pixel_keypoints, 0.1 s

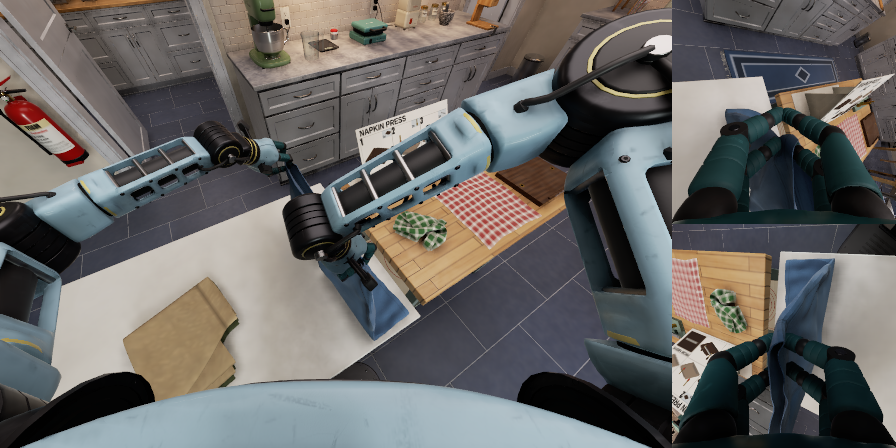R 42 76 488, 33 32 89, -72 69 2, 0, tips 18 -12 128, 19 5 127, -19 7 128, -19 -8 128. L -149 -181 645, 37 -12 92, 82 -44 -38, 0, tips 19 3 131, 19 -6 132, -19 -9 130, -19 4 131. Base. Head 0 54. Camera 761, 0 -58 -81

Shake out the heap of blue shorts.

R488553530510563524507569524t500519490i500475484m500472482r500529481 L411410525444416521439421521t500475484i500538470m500533477r500465472 B500500500 E499500
